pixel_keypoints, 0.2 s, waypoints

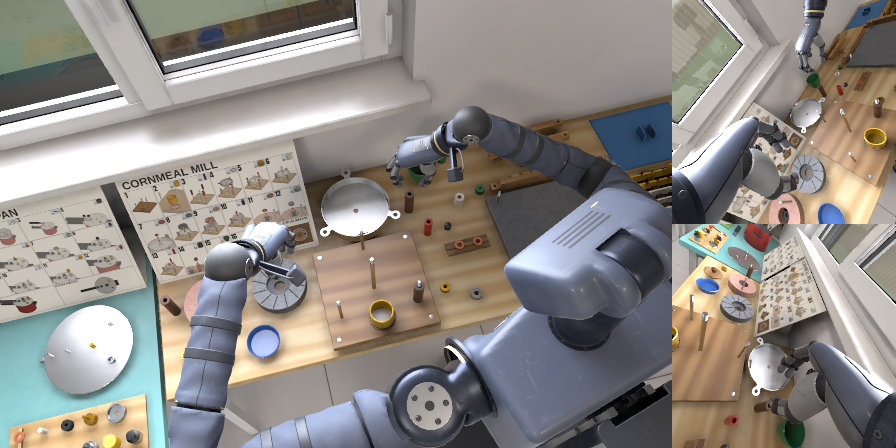R 168 -96 1262, 7 49 87, -98 -13 15, 36, tips 15 21 124, 24 72 125, 6 72 125, -10 41 66, -21 39 59. L -105 71 1084, 9 48 87, -27 86 -44, 39, tips 15 -20 124, 24 -74 125, 6 -75 125, -10 -40 66, -22 -39 59. Base. Camera 1307, -9 -47 -88

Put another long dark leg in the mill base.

R575387544585434540562432540t500500500i500500500m500500500r500500500l500500500 L407514517418574516423538514t500496500i500502500m500502500r500499499l500500500 B500500500
